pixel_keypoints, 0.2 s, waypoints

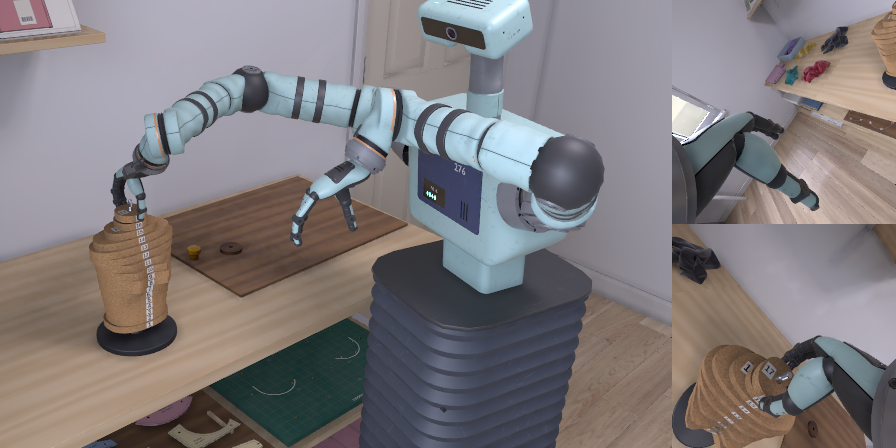R -390 -27 1481, -6 90 43, -74 -33 59, 49, tips 13 9 104, 18 71 105, 4 70 105. L -17 11 1181, -6 90 42, 86 -17 48, 81, tips 13 10 103, 18 -89 104, 3 -90 105. Base. Camera 1668, 6 -90 -42

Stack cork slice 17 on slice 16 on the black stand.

R293391501305488502286471500t500499500i500501500m500501500 L493398500516501500459517500 B500500500
